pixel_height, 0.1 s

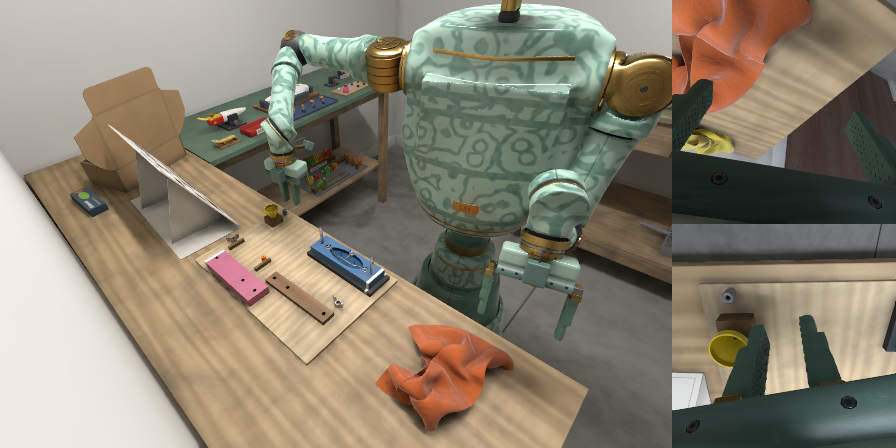R -166 579 853, 0 100 0, 84 0 -54, 26. L 276 534 387, -20 91 -37, 88 0 -48, 110. Base. Camera 677, -4 62 78, 100 7 0

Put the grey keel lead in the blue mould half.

R283194089501496500500 L519317143 B500500500
